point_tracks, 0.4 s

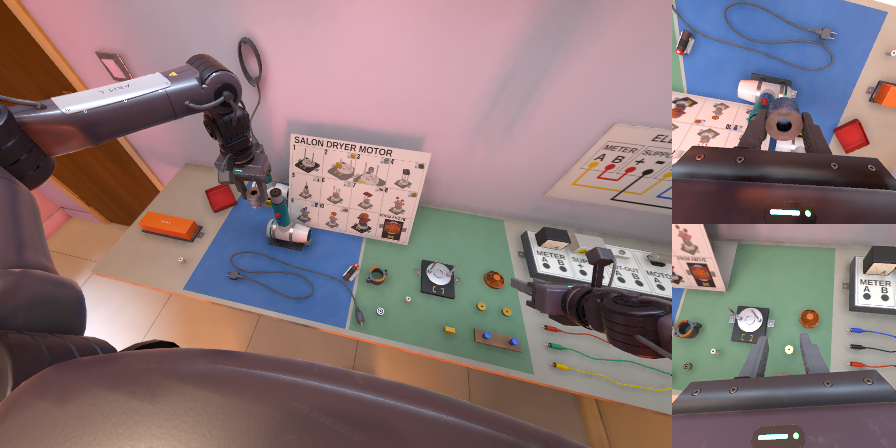R 426 133 557, 2 -4 100, 100 3 -2, 39. L -213 -76 659, 0 58 81, -99 -10 7, 42. Base. Camera 755, 0 -59 -81
0: (577.5, 301.9, 0.437)
1: (513.2, 282.5, 0.558)
2: (540.1, 283.5, 0.556)
10: (239.8, 157.6, 0.561)
11: (242.4, 192.9, 0.661)
12: (265.3, 195.0, 0.656)
base: (0.000, 0.000, 0.000)

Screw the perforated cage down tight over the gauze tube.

0: (577.6, 301.7, 0.437)
1: (513.3, 282.3, 0.557)
2: (540.2, 283.3, 0.556)
10: (251.0, 137.8, 0.548)
11: (252.0, 179.4, 0.642)
12: (274.9, 176.7, 0.648)
